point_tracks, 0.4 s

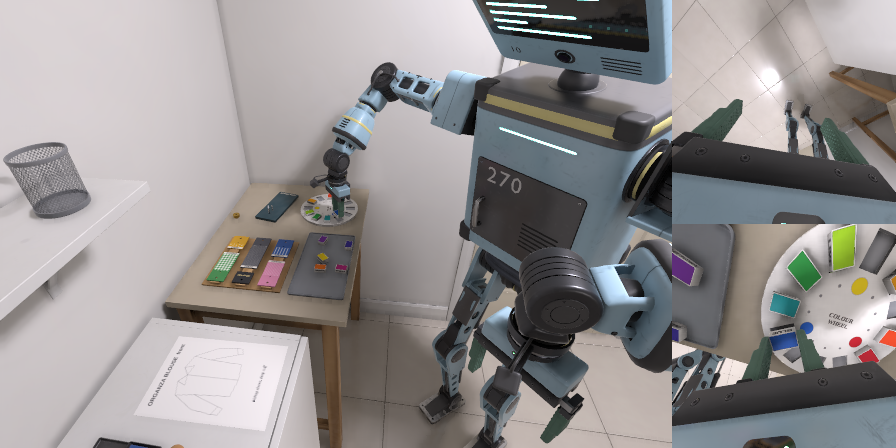R 8 -48 1365, 3 82 57, -44 -50 74, 35. L 246 242 513, 3 82 57, -53 -47 70, 110. Base. Camera 786, -3 -82 -57
0: (336.2, 182.0, 1.296)
1: (340.6, 213.8, 1.344)
2: (334.0, 206.8, 1.385)
10: (533.1, 340.1, 0.445)
11: (472.2, 360.1, 0.559)
12: (552.6, 434.6, 0.468)
base: (0.000, 0.000, 0.000)

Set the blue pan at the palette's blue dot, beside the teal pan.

0: (336.7, 185.4, 1.303)
1: (340.9, 216.7, 1.352)
2: (334.5, 209.9, 1.391)
10: (533.1, 340.2, 0.445)
11: (472.2, 360.1, 0.559)
12: (552.5, 434.6, 0.468)
